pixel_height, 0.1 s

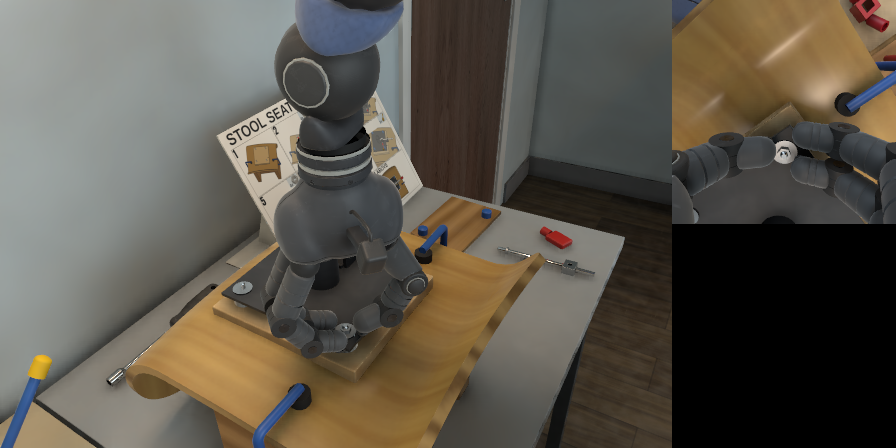R -14 395 417, 0 100 0, -96 0 -28, 12, tips 0 -18 159, 15 16 160, -15 17 160. Base. Camera 625, -4 54 84, 100 7 0

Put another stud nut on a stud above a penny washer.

R347330232500500500499t500500500i500500500m500500500 B500500500
